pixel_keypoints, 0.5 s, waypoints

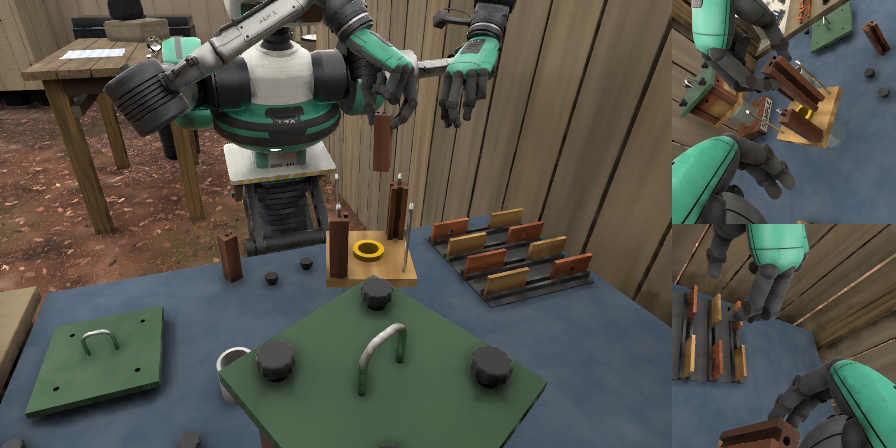R 83 -177 680, -4 92 39, 95 15 -26, 22, tips 15 26 124, 24 63 125, 6 64 126, -10 42 56, -22 42 51. L 232 -200 761, 10 90 42, 64 -38 67, 44, tips 15 -17 124, 24 -76 125, 6 -76 125, -10 -40 66, -21 -39 59. Base. Camera 513, 0 -86 -51

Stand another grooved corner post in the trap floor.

R555188325540329332559329344t500512497i499496499m500494498r500501500l501500501 L624236500628334497615345502t501501500m500500500r500500501l500500500 B500500500
